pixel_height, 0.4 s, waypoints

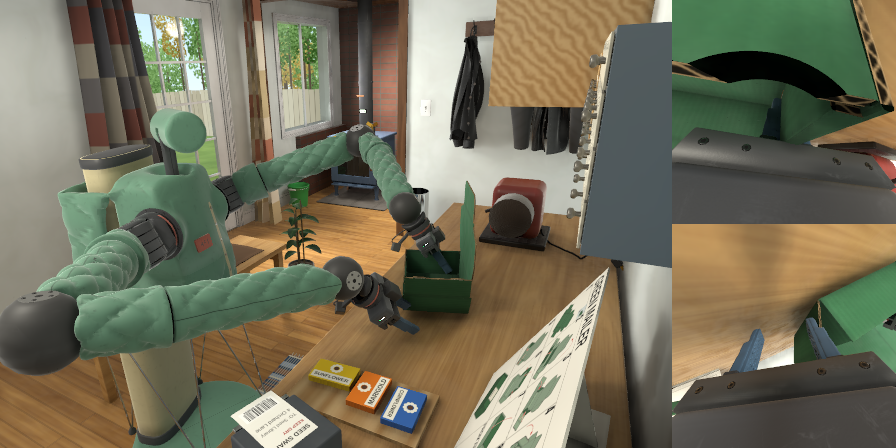R 143 536 857, 70 64 31, -13 -32 94, 60. L 293 547 1125, 56 82 -13, 19 2 98, 10. Base. Camera 570, -1 34 94, 100 4 0

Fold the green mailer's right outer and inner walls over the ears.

R415290084529474497508 L446270011502503494490 B500500499
